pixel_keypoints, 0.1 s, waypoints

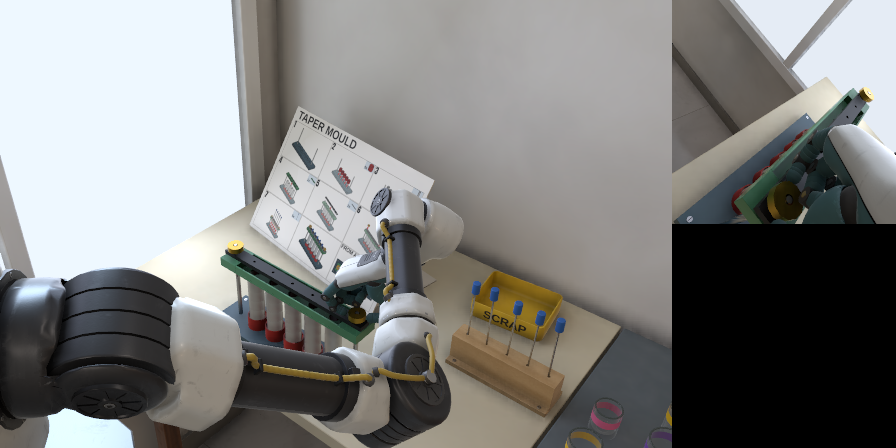R 34 156 1157, -2 83 56, -94 -20 27, 19, tips 16 23 106, 17 71 107, 6 43 74, -10 40 66, -22 39 59. Base. Camera 1729, 1 -83 -56

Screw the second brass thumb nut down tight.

R522553499529645500511637499t501505500i500495500m499500500r500500500l501500499 B500500500
